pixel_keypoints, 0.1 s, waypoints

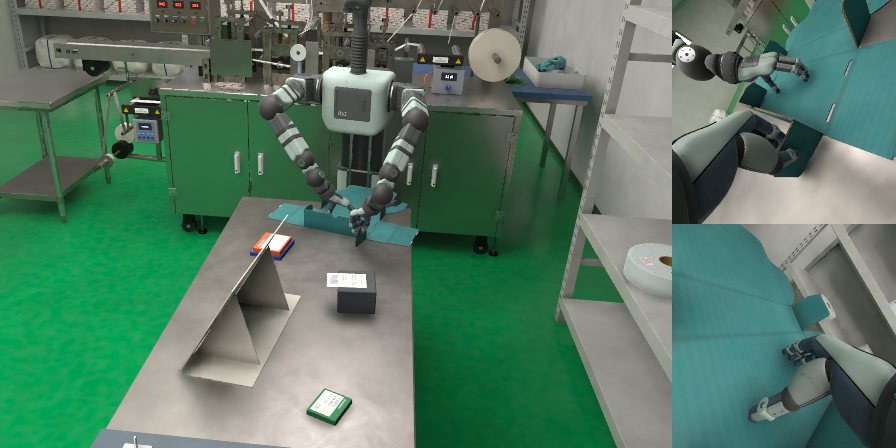R 18 -20 2328, 0 90 44, 99 -7 15, 81, tips 13 -8 104, 18 84 106, 3 87 105, -11 84 102. L 86 25 2159, -4 89 45, 69 34 -64, 0, tips 14 -33 104, 17 -43 105, 3 -40 104, -10 -37 101. Base. Camera 1814, 3 -90 -44

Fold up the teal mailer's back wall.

R504452503493496504515494503t498511502i500499500m499509500r500499500 L525463499t500470483i499518490m501507496r501502499 B500500500
